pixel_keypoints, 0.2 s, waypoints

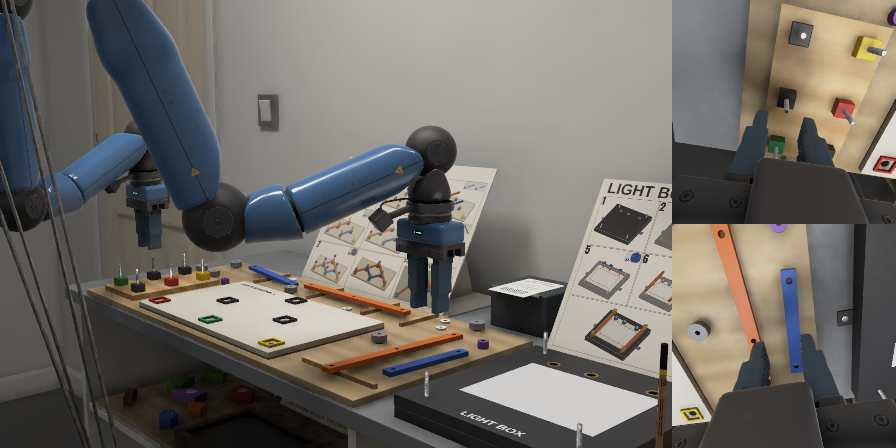R 139 116 1227, 1 99 16, 65 12 -75, 32. L -393 38 1739, 3 98 18, 65 12 -75, 32. Base. Camera 1248, -1 -99 -16

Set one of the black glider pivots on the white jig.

R592497500578610502607621499 L310444500320529500308524500 B501500500
